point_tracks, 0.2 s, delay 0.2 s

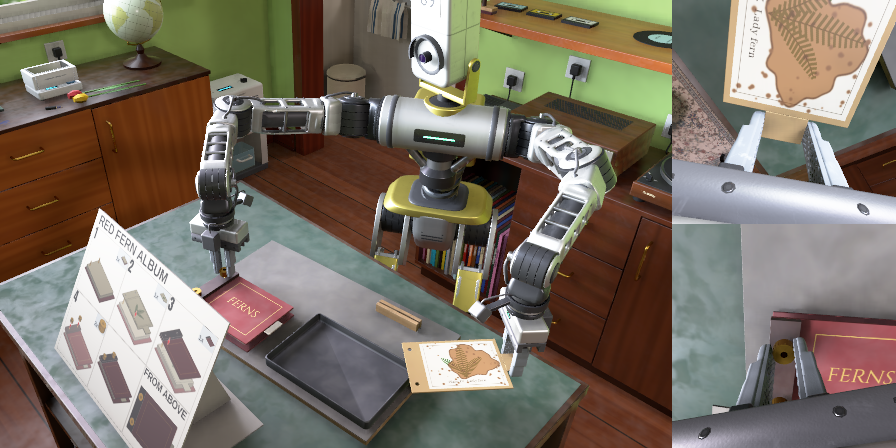R -239 95 1309, 0 83 56, 93 21 -30, 20. L 309 237 1071, -1 83 56, -6 -56 83, 39. Base. Camera 1718, 1 -83 -56
0: (217.6, 220.8, 1.242)
1: (215.2, 265.3, 1.315)
2: (231.6, 269.7, 1.302)
10: (523.5, 306.8, 1.004)
11: (506.4, 346.1, 1.095)
12: (516.4, 371.0, 1.047)
base: (0.000, 0.000, 0.000)

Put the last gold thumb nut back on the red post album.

0: (217.9, 222.0, 1.244)
1: (219.5, 264.5, 1.322)
2: (227.6, 272.7, 1.299)
10: (523.6, 306.6, 1.004)
11: (507.1, 347.7, 1.092)
12: (515.7, 369.1, 1.050)
